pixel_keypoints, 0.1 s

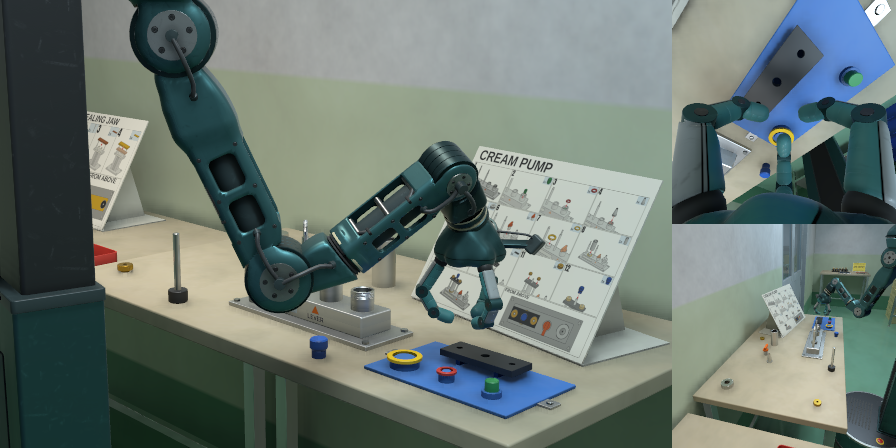R 188 143 1525, -1 97 22, -58 18 -80, 37, tips 0 -28 137, 23 13 137, -23 13 137. Base. Camera 1397, 0 -98 -22

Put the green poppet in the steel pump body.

R642538477652654477625669478t500500500i500500500m500500500
